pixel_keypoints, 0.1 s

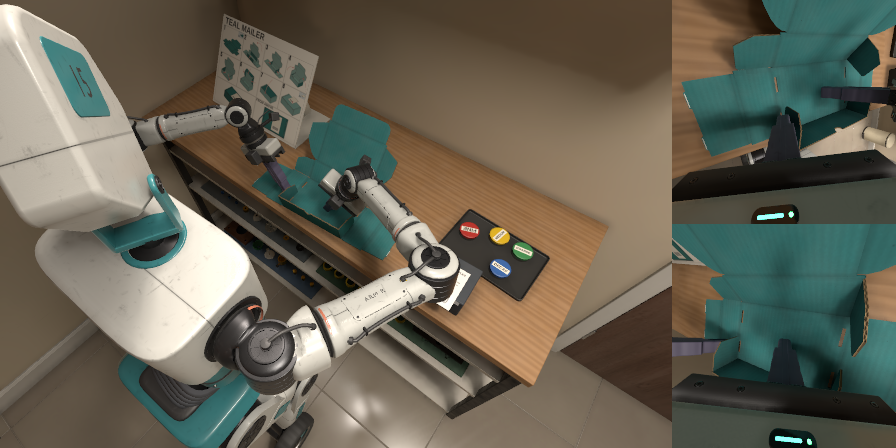R -22 -52 1103, -30 21 93, 75 65 10, 0. L -148 -106 1115, 41 71 57, 72 14 -68, 0. Base. Camera 1701, -2 -56 -83

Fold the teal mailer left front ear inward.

R504460511489473510494480510 L434405497458454491452454498 B500500500
